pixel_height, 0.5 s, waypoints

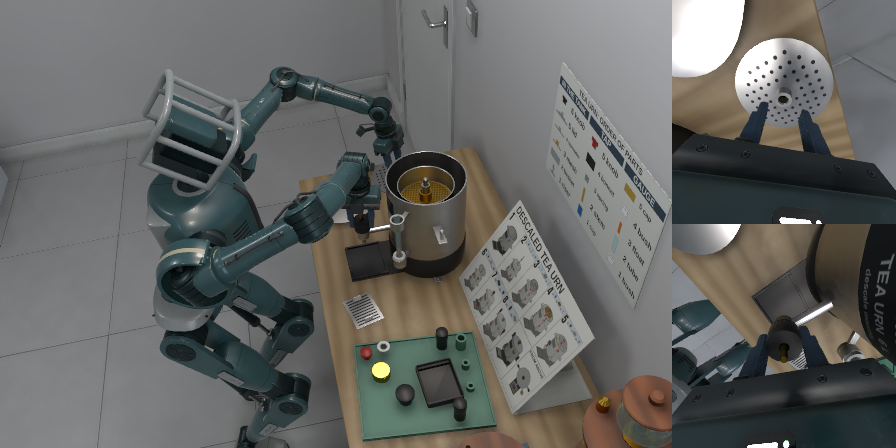R -74 1268 1229, 0 100 0, 99 0 -16, 42. L 32 1377 1582, 15 98 -9, 52 -1 85, 44. Base. Camera 1432, -8 71 69, 99 11 0

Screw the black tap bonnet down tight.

R361222163500447499512 L394163055 B500500500
